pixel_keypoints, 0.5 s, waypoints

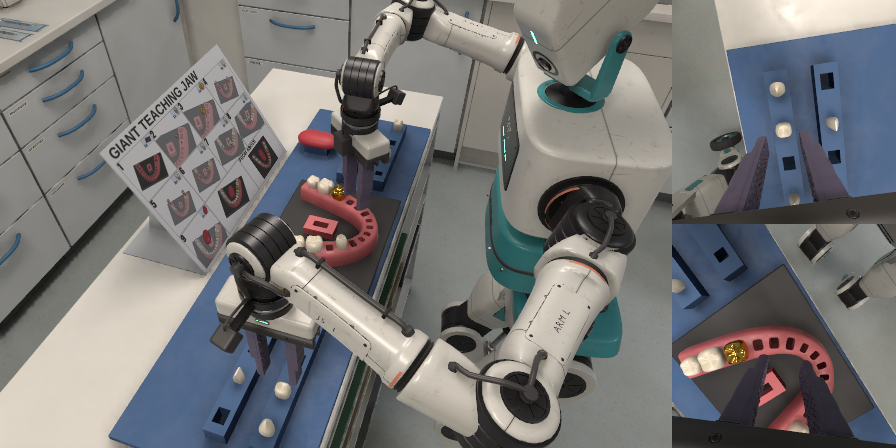R 40 -56 1036, -1 71 70, 49 62 -62, 39. L -82 210 755, 0 71 70, -95 -22 22, 38. Base. Camera 799, 0 -71 -70

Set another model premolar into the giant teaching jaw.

R549310620533376602557387621 L436643500425706500461723500 B500500500
